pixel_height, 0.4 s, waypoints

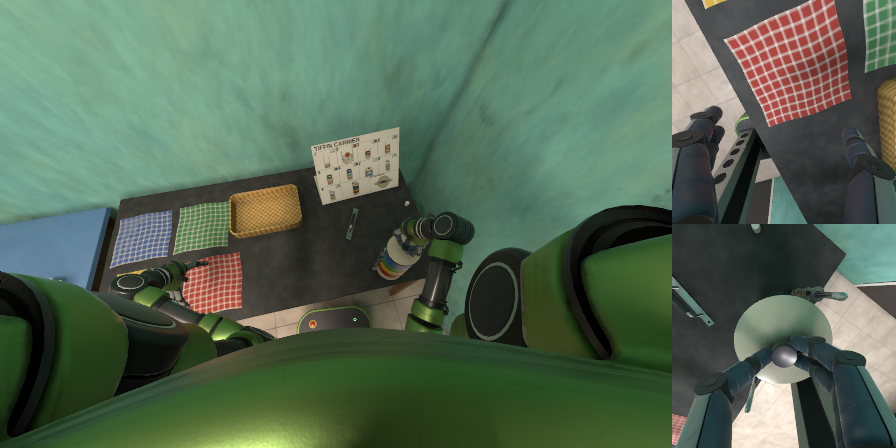R 243 732 267, 3 100 -4, 75 -5 -66, 18, tips 0 -20 145, 12 15 146, -12 16 147. L -496 798 154, 0 100 0, 24 0 97, 126, tips 0 75 145, 12 -74 147, -12 -74 147. Base. Camera 1002, 0 90 43, 100 0 0

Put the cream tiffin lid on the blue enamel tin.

R404246263500500500485t500516494i500487495m500486495 L193282204 B500500500
